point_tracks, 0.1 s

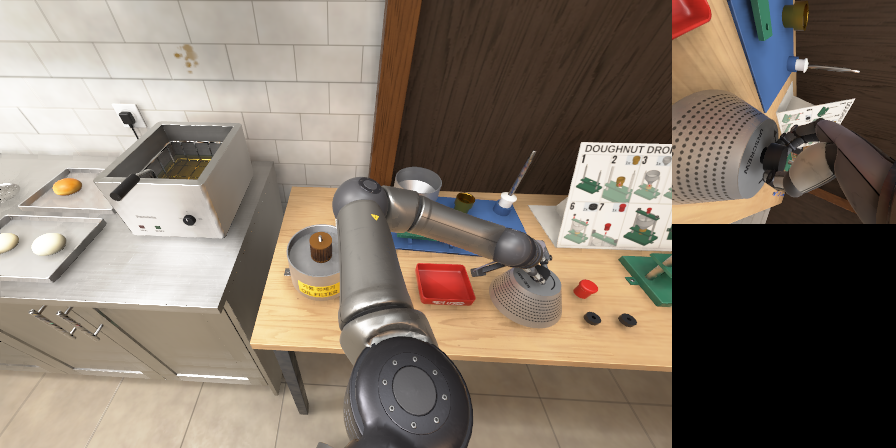R 464 111 636, 63 72 28, 45 -63 63, 28, tips 12 19 104, 20 60 105, 5 59 105, -8 36 47. Base. Head -61 45. Camera 646, 0 -71 -71
0: (515.5, 234.5, 0.603)
1: (539.7, 280.1, 0.621)
2: (539.4, 264.4, 0.652)
3: (0.012, 0.019, 0.104)
4: (0.020, 0.060, 0.105)
5: (0.005, 0.059, 0.105)
6: (-0.008, 0.036, 0.047)
base: (0.000, 0.000, 0.000)
head: (-1.059, 0.784)

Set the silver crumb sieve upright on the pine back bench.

0: (516.1, 235.3, 0.603)
1: (538.8, 278.4, 0.628)
2: (538.6, 267.5, 0.649)
3: (0.015, 0.047, 0.093)
4: (0.018, 0.043, 0.101)
5: (0.004, 0.045, 0.100)
